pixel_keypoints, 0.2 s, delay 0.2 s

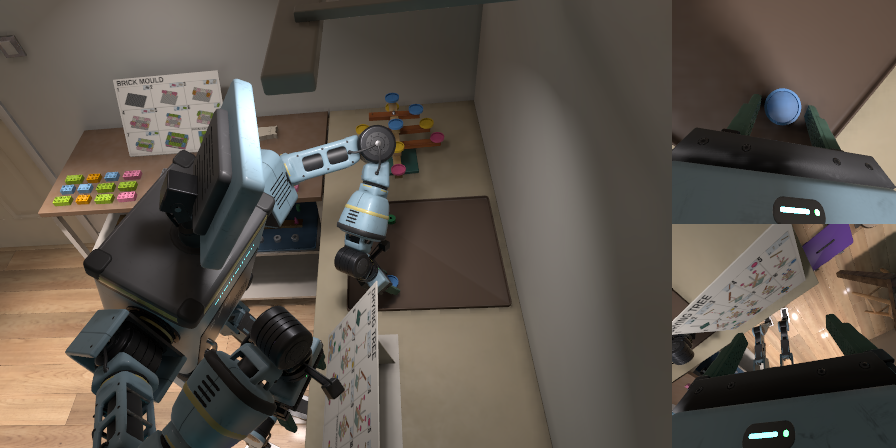R -54 302 909, 13 65 75, -39 73 -56, 110. L 155 170 1494, 55 34 77, 46 64 -61, 62. Base. Camera 1274, -12 -65 -75

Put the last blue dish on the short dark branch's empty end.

R456707500 L531569501557596505547575496 B500500500
